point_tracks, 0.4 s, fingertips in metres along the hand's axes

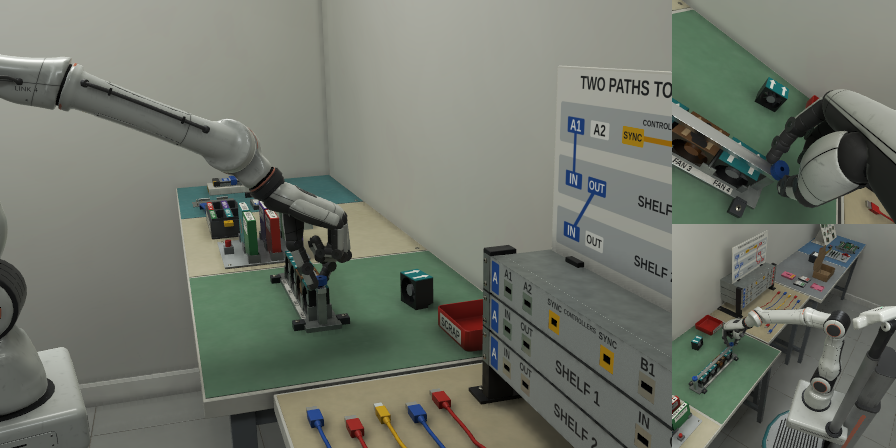R -31 95 1323, 8 96 26, 97 -14 21, 0, tips 5 50 176, 37 79 178, 9 63 108, -13 56 96, -30 57 85. Base. Camera 530, -4 -97 -25
0: (312.5, 211.7, 1.291)
1: (313.0, 275.3, 1.321)
2: (323.6, 273.6, 1.325)
3 thumb: (0.005, 0.050, 0.176)
4 index: (0.037, 0.079, 0.178)
5 middle: (0.009, 0.063, 0.108)
6 ring: (-0.013, 0.056, 0.096)
7 little: (-0.030, 0.057, 0.085)
base: (0.000, 0.000, 0.000)

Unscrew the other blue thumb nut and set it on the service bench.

0: (313.2, 212.3, 1.291)
1: (310.6, 276.4, 1.320)
2: (327.5, 273.7, 1.326)
3 thumb: (0.013, 0.042, 0.176)
4 index: (0.031, 0.089, 0.178)
5 middle: (0.009, 0.063, 0.107)
6 ring: (-0.013, 0.056, 0.095)
